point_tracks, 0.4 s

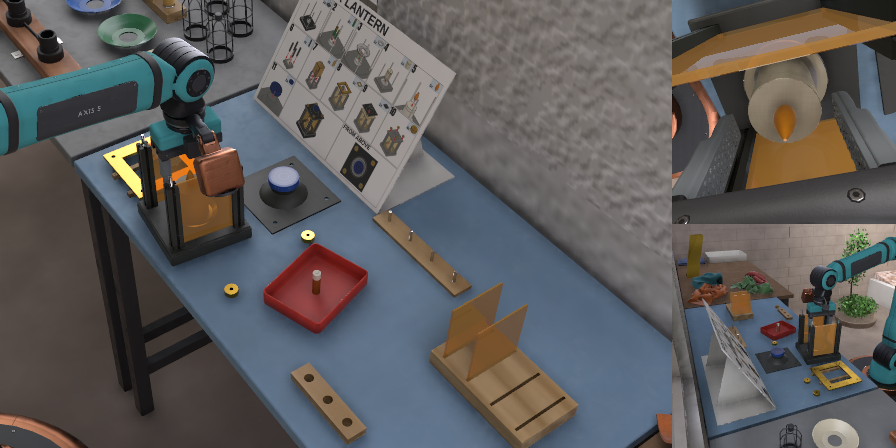R -254 -83 1726, -4 71 70, 86 -33 38, 70. Base. Camera 2105, 4 -71 -70
0: (184.1, 121.0, 1.642)
1: (164.8, 183.3, 1.709)
2: (212.3, 167.1, 1.743)
base: (0.000, 0.000, 0.000)

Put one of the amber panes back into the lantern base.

0: (195.8, 81.6, 1.567)
1: (176.0, 149.6, 1.632)
2: (223.7, 131.2, 1.670)
